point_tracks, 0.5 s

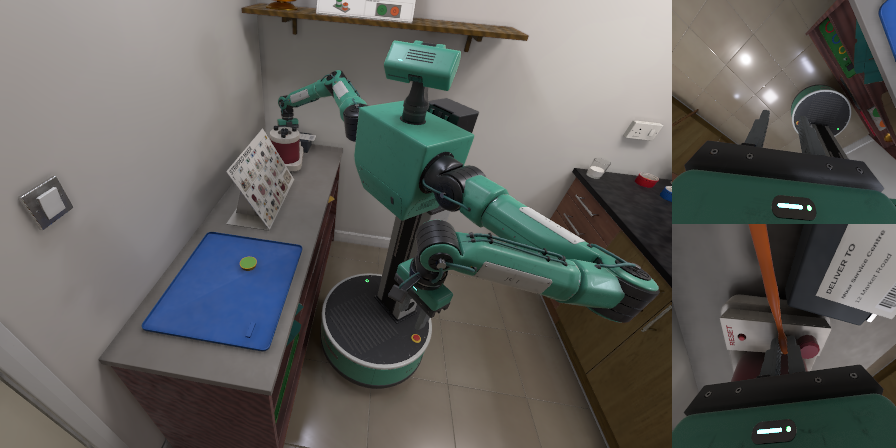R -269 -479 1843, 0 88 48, 95 -15 28, 11. L 167 198 702, -6 77 64, -52 -57 64, 42. Base. Camera 900, 7 -77 -63
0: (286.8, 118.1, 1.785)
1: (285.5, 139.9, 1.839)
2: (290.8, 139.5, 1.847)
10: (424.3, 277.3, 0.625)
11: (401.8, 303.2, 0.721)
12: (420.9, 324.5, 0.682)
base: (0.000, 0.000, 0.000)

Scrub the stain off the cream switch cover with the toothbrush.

0: (286.7, 118.0, 1.791)
1: (286.4, 139.7, 1.846)
2: (289.9, 139.4, 1.851)
10: (424.2, 277.5, 0.625)
11: (401.8, 303.3, 0.721)
12: (420.8, 324.7, 0.682)
